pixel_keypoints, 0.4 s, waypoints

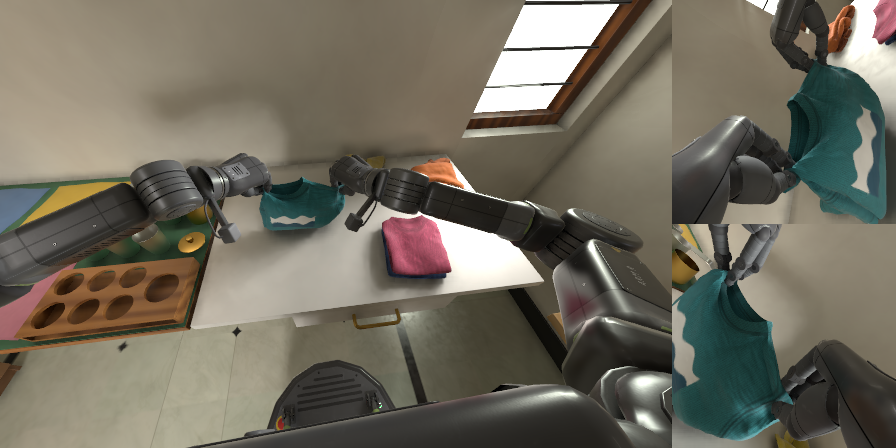R 7 -95 584, -17 16 97, -67 -74 0, 0, tips 14 38 123, 22 50 126, 3 48 126, -13 47 122, -28 49 110. L -181 -83 543, -9 13 99, -73 66 -15, 0, tips 15 -44 124, 22 -56 127, 4 -50 127, -13 -47 122, -28 -49 109. Base. Head -8 48. Camera 1381, 1 -64 -77

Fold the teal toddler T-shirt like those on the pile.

R513435497506466495501459497t507538479i496474486m503486492r500500500l500500500 L410444490423474490429466491t506459474i497530485m502516491r500499500l500500500 B500500500
